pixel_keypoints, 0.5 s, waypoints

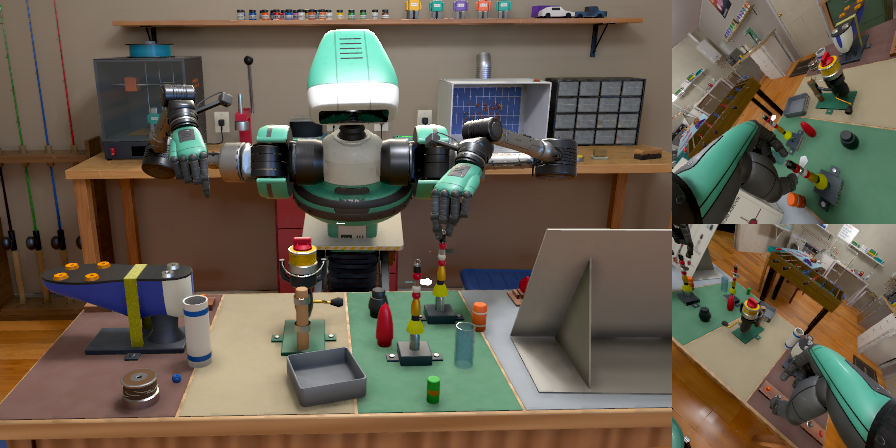R -282 -76 1303, 16 93 33, 23 29 -93, 16, tips 15 25 125, 15 69 126, 6 44 74, -10 40 66, -21 39 59. L 212 14 1181, -5 98 19, 58 -12 80, 15, tips 15 -25 124, 15 -68 125, 6 -43 74, -10 -40 66, -22 -39 60. Base. Camera 545, -1 -96 -29

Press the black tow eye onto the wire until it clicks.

R357365500370443498370448502t500499500i500500500m500499499r500500500l500500500 L613417499607505504606511495t500500500i500500500m500500500r500500500l500500499 B500500500
